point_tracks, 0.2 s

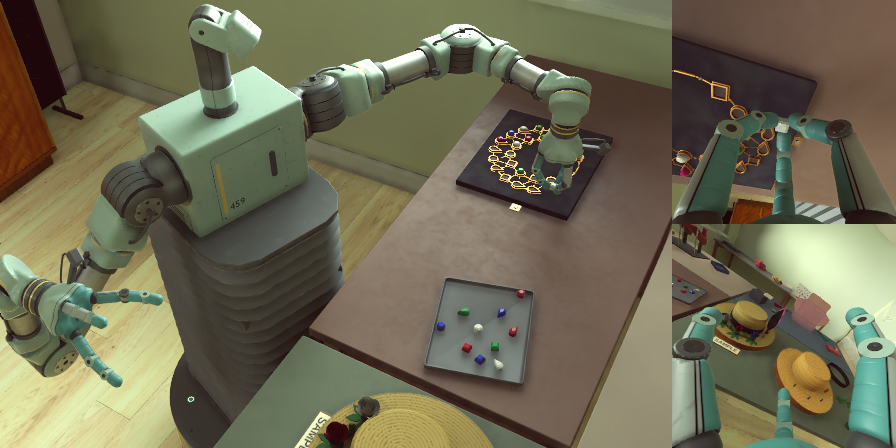R -334 173 1207, 90 31 -31, -44 59 -68, 142, tips 0 -82 147, 71 41 147, -71 41 147. L 500 -90 1754, 6 73 68, 25 65 -72, 14, tips 0 14 146, 13 -8 146, -13 -7 146. Base. Camera 1222, -6 -73 -68
0: (62.6, 306.2, 1.244)
1: (153.6, 298.8, 1.262)
2: (89.0, 369.7, 1.152)
3: (0.000, -0.082, 0.147)
4: (0.071, 0.041, 0.147)
5: (-0.071, 0.041, 0.147)
10: (560.9, 141.6, 1.673)
11: (556.8, 188.2, 1.742)
12: (550.0, 179.2, 1.766)
13: (0.000, 0.014, 0.146)
14: (0.013, -0.008, 0.146)
15: (-0.013, -0.007, 0.146)
base: (0.000, 0.000, 0.000)

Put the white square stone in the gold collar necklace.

0: (62.6, 306.2, 1.244)
1: (153.6, 298.8, 1.262)
2: (89.0, 369.8, 1.152)
10: (570.9, 129.9, 1.711)
11: (565.0, 174.3, 1.785)
12: (561.1, 169.0, 1.800)
13: (0.000, 0.009, 0.143)
14: (0.006, -0.004, 0.142)
15: (-0.006, -0.003, 0.142)
